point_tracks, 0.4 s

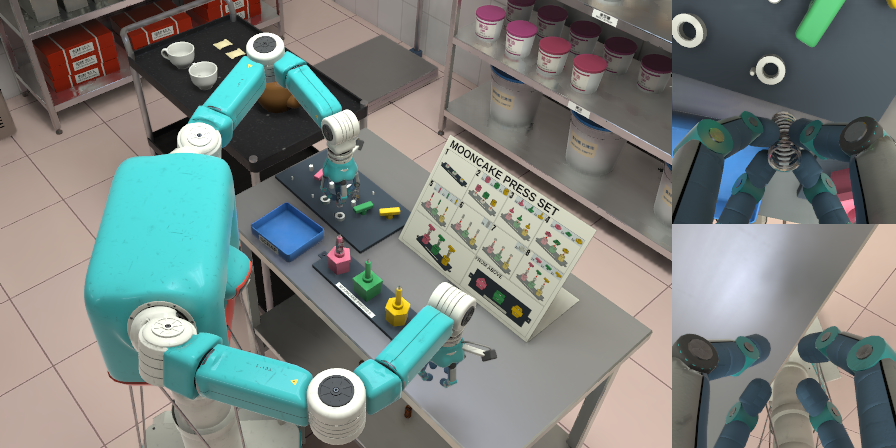R 207 299 1447, -1 71 71, -92 28 -28, 27, tips 0 -20 123, 20 0 123, 0 20 123, -20 0 123. L 10 -71 1807, 0 71 71, 98 -15 15, 14, tips 0 13 122, 13 0 122, 0 -14 122, -14 0 122. Base. Camera 1339, -1 -71 -71
0: (444.5, 336.0, 1.362)
1: (447.8, 367.5, 1.454)
2: (427.5, 375.3, 1.440)
3: (0.000, -0.020, 0.123)
4: (0.020, 0.000, 0.123)
5: (0.000, 0.020, 0.123)
6: (-0.020, 0.000, 0.123)
10: (339.2, 157.8, 1.723)
11: (345.6, 193.6, 1.810)
12: (332.5, 195.6, 1.805)
13: (0.000, 0.013, 0.122)
14: (0.013, 0.000, 0.122)
15: (0.000, -0.014, 0.122)
16: (-0.014, 0.000, 0.122)
base: (0.000, 0.000, 0.000)

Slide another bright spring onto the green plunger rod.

0: (444.6, 336.2, 1.362)
1: (448.0, 367.7, 1.454)
2: (427.6, 375.4, 1.440)
10: (350.2, 175.0, 1.641)
11: (353.6, 212.2, 1.727)
12: (345.5, 213.5, 1.724)
13: (0.000, 0.008, 0.120)
14: (0.005, 0.000, 0.118)
15: (0.000, -0.007, 0.119)
16: (-0.006, 0.000, 0.118)
base: (0.000, 0.000, 0.001)
